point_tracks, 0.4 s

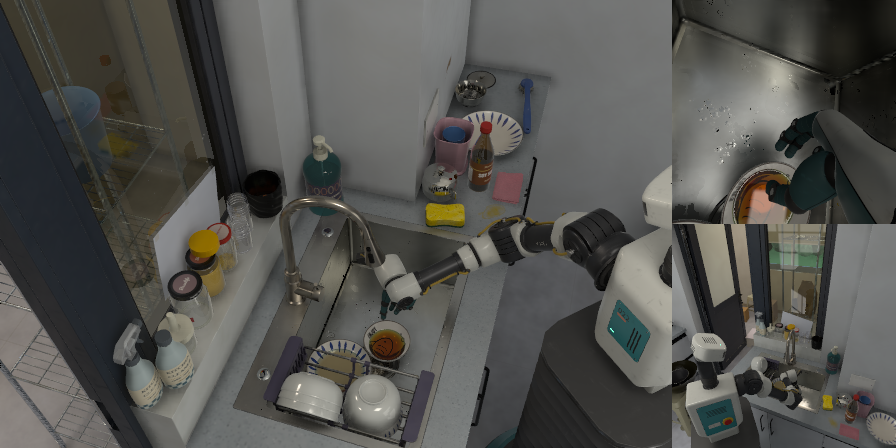R 149 246 2021, -22 83 51, 62 -28 73, 36, tips 15 22 124, 24 72 125, 6 72 125, -10 40 66, -22 39 60. Camera 1779, -5 -66 -75
0: (399.7, 276.9, 1.960)
1: (382.6, 314.7, 2.001)
2: (393.9, 307.4, 2.041)
3: (0.015, 0.022, 0.124)
4: (0.024, 0.072, 0.125)
5: (0.006, 0.072, 0.125)
6: (-0.010, 0.040, 0.066)
7: (-0.022, 0.039, 0.060)

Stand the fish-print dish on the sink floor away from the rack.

0: (414.0, 280.0, 1.971)
1: (394.9, 319.0, 1.996)
2: (404.8, 313.5, 2.041)
5: (0.006, 0.073, 0.125)
6: (-0.010, 0.041, 0.065)
7: (-0.021, 0.039, 0.059)
